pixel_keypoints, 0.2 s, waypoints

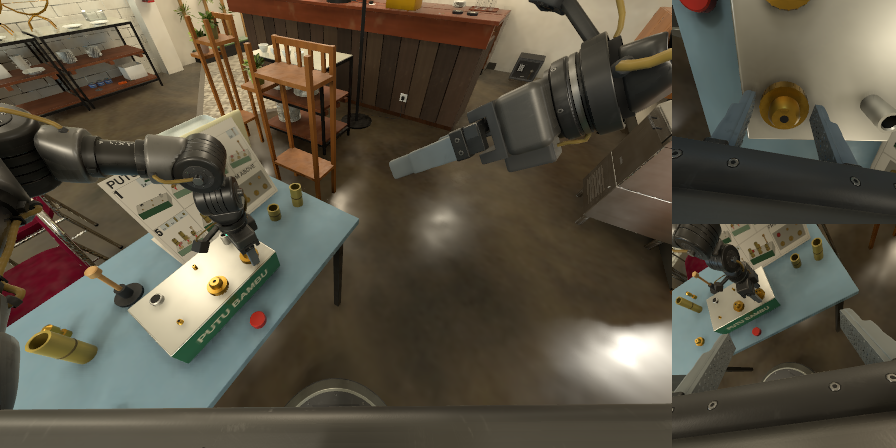R 115 -88 293, -58 10 81, 71 -42 56, 110. L -236 78 635, 0 65 76, -70 -54 46, 58. Base. Camera 647, 0 -65 -76

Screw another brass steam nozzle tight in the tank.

R720318499 L397499501406538481418545522 B499500501
